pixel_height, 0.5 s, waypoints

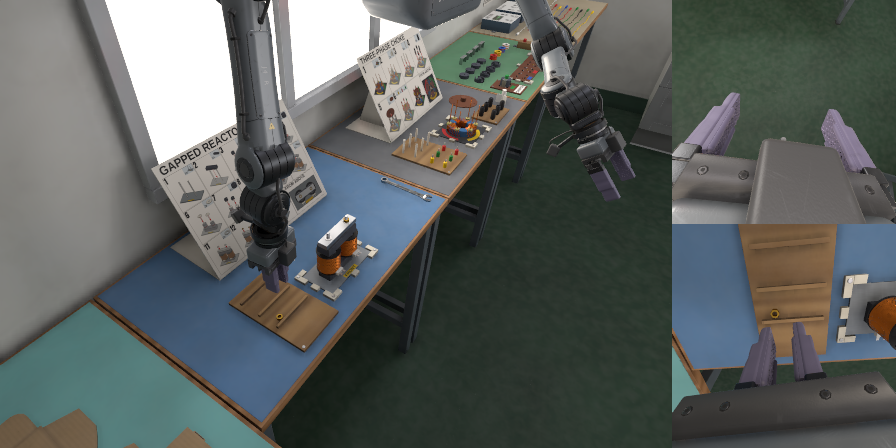R -128 687 603, 0 100 0, 48 0 88, 22. L 632 590 799, 52 71 -48, -68 0 -73, 94. Base. Camera 799, -1 66 75, 100 1 0

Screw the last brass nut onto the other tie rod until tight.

R273301058500503500500 L618183209
